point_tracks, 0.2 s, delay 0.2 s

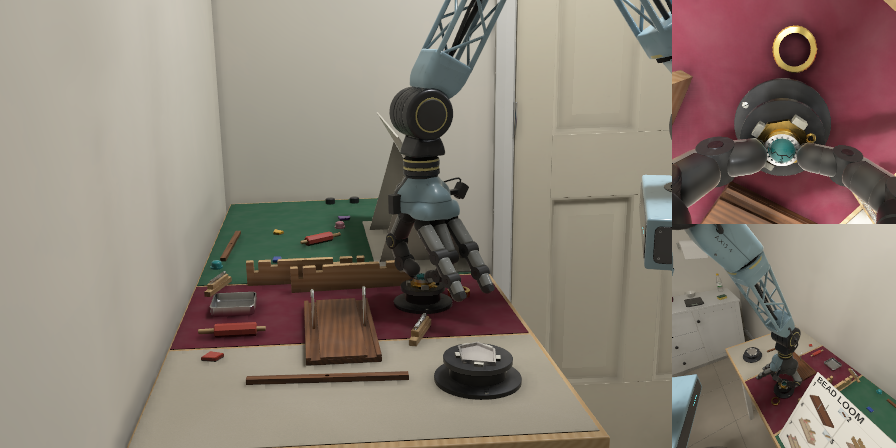R 147 90 1327, 4 97 24, 55 18 -81, 22, tips 0 -25 158, 30 122 160, 0 20 160, -30 123 159. Base. Camera 468, -4 -97 -25
0: (420.9, 207.2, 1.298)
1: (413.8, 273.4, 1.344)
2: (429.9, 279.3, 1.310)
3: (0.000, -0.025, 0.158)
4: (0.030, 0.122, 0.160)
5: (0.000, 0.020, 0.160)
6: (-0.030, 0.123, 0.159)
base: (0.000, 0.000, 0.000)

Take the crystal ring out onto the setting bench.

0: (420.8, 204.9, 1.297)
1: (416.5, 272.3, 1.337)
2: (426.9, 276.1, 1.315)
3: (0.000, -0.023, 0.156)
4: (0.030, 0.109, 0.169)
5: (0.000, 0.015, 0.158)
6: (-0.030, 0.111, 0.168)
